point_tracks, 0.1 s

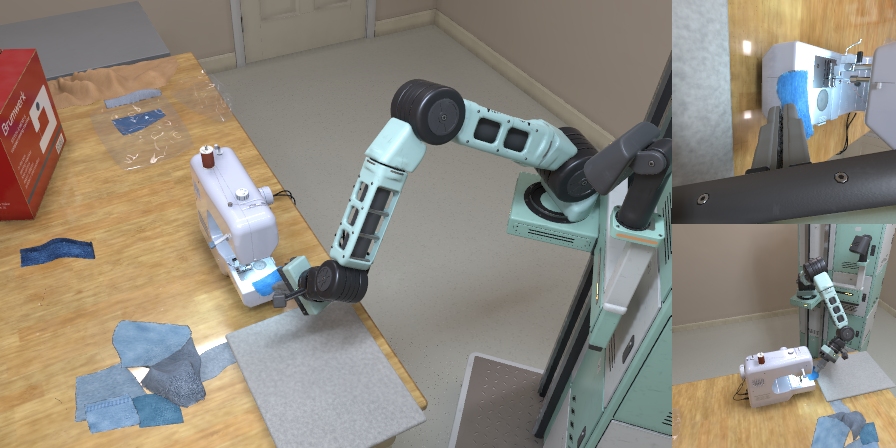R -118 135 1347, -58 13 81, -48 -85 -20, 2. Camera 1105, 1 -73 -68
0: (309.9, 284.1, 1.250)
1: (281.4, 291.6, 1.349)
2: (276.3, 283.0, 1.345)

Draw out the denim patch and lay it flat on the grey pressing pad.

0: (318.9, 290.6, 1.227)
1: (287.0, 301.1, 1.321)
2: (281.6, 293.5, 1.317)
